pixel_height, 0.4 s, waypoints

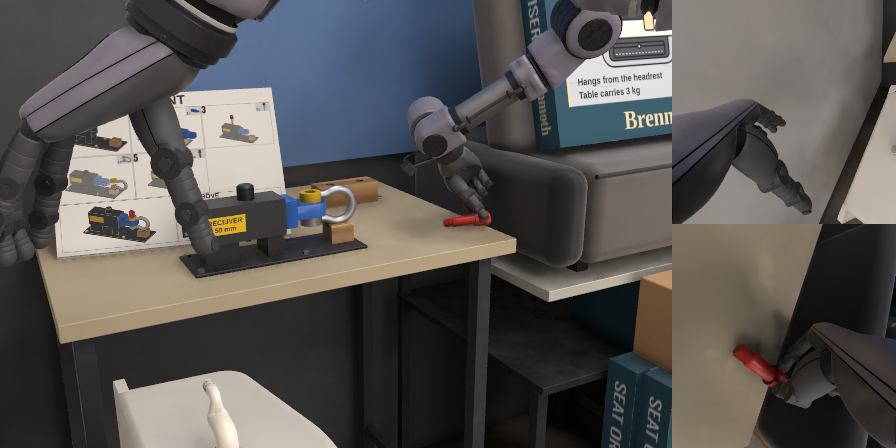R 277 401 1370, 56 75 -36, 14 34 93, 0, tips 15 34 124, 21 52 125, 5 43 72, -11 40 64, -27 37 57. L -148 143 456, 0 100 0, 100 0 -9, 96, tips 15 12 123, 26 -105 124, 5 -106 125, -16 -106 122, -40 -102 103. Base. Camera 421, -1 29 96, 100 2 0

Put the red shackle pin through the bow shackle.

R481213021501500500500t501508498i500494497m500500495r500500495l500500498 B500500500
